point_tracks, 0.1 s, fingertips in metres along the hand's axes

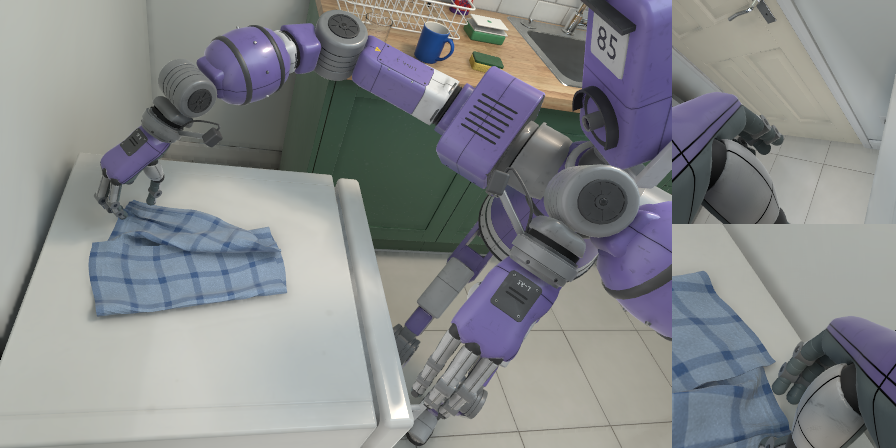R -342 -34 788, -23 67 71, -74 36 -57, 37, tips 15 21 124, 23 73 125, 6 73 125, -10 40 66. L 128 148 524, -23 67 71, 59 -48 64, 96, tips 15 12 123, 21 -106 124, 4 -106 125, -13 -107 122. Camera 1510, 23 -67 -71
0: (128.5, 148.5, 0.703)
1: (150.9, 197.8, 0.804)
2: (117.9, 208.9, 0.772)
3 thumb: (0.015, 0.021, 0.124)
4 index: (0.023, 0.073, 0.125)
5 middle: (0.006, 0.073, 0.125)
6 ring: (-0.010, 0.040, 0.066)
10: (498.0, 294.7, 0.439)
11: (468.2, 321.7, 0.561)
12: (423.6, 390.1, 0.486)
13 thumb: (0.015, 0.012, 0.123)
14 index: (0.021, -0.106, 0.124)
15 middle: (0.004, -0.106, 0.125)
16 ring: (-0.013, -0.107, 0.122)

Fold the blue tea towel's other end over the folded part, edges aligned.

0: (127.9, 146.1, 0.703)
1: (152.1, 197.3, 0.803)
2: (117.1, 205.1, 0.774)
3 thumb: (0.015, 0.020, 0.124)
10: (497.8, 294.6, 0.439)
11: (468.0, 321.6, 0.561)
12: (423.5, 390.0, 0.486)
